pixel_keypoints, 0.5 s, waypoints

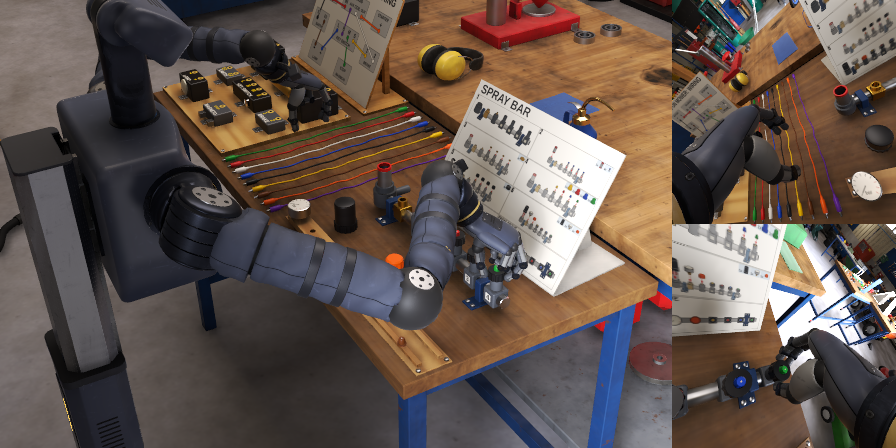R 301 88 1723, 5 84 54, 97 9 -22, 28, tips 10 24 124, 25 67 126, 6 67 125, -10 43 56, -22 41 51. L -57 -227 2032, 5 83 55, -80 37 -48, 60, tips 15 -9 124, 24 -84 125, 6 -85 126, -10 -40 66, -21 -39 60. Base. Camera 1985, -5 -83 -55

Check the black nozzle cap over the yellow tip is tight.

R662488500642566501677571500t504494500i499508500m500509500r500497508l501498506 L469269500459353501487337499t500500500i500500500m500500500r500500500l499500499 B500500500
